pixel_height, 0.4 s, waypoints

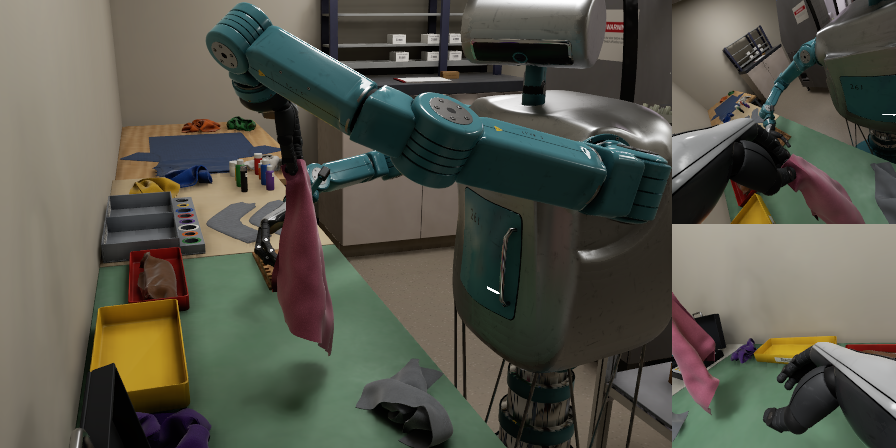R -95 456 1217, 29 57 -76, -93 0 -36, 39, tips 15 20 124, 21 74 126, 4 74 126. L -66 221 974, 17 98 -1, -7 0 -100, 0, tips 15 -43 122, 21 -54 125, 5 -52 124. Base. Camera 589, 0 31 95, 100 0 0

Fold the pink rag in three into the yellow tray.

R286254136500497499499t500501500i500500500m500498500 L294165368502506502501t502487494i499509496m499503499 B500499500
